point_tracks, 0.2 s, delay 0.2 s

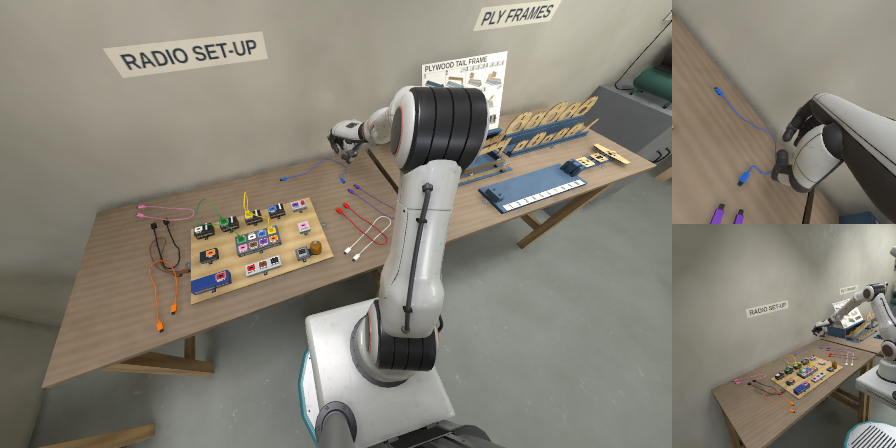R 19 -285 931, -9 36 93, -65 -73 22, 8, tips 24 46 154, 25 88 157, 9 62 105, -14 57 94, -30 55 85. Base. Camera 715, 0 -58 -81
0: (343.1, 133.4, 0.819)
1: (341.8, 156.7, 0.928)
2: (337.5, 152.3, 0.934)
3: (0.024, 0.046, 0.154)
4: (0.025, 0.088, 0.157)
5: (0.009, 0.062, 0.105)
6: (-0.014, 0.057, 0.094)
7: (-0.030, 0.055, 0.085)
base: (0.000, 0.000, 0.000)

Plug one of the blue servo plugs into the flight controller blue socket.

0: (343.9, 133.0, 0.829)
1: (342.3, 156.0, 0.938)
2: (336.2, 153.4, 0.939)
4: (0.025, 0.087, 0.156)
